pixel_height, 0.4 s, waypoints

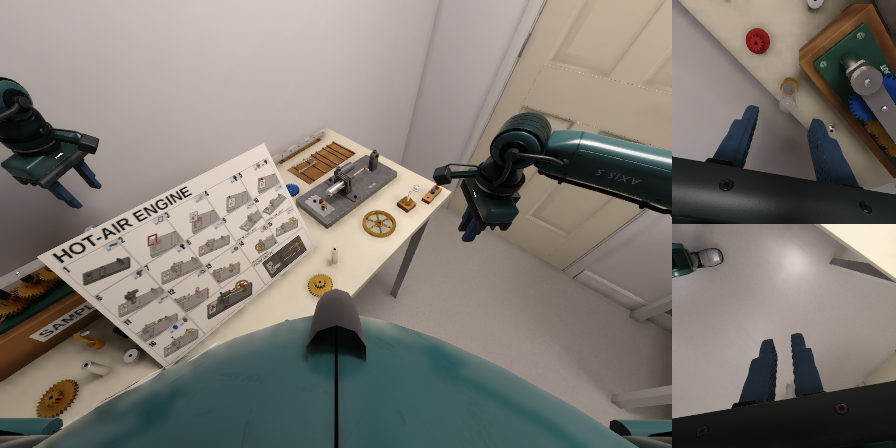R 267 410 323, 4 100 1, 2 -1 100, 15. L -543 379 405, -14 99 6, -15 4 -99, 48. Base. Head 0 50. Camera 595, 0 77 64, 100 0 0

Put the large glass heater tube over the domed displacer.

R466230184500500500500 L083212158497501508500 B500500500 E500500
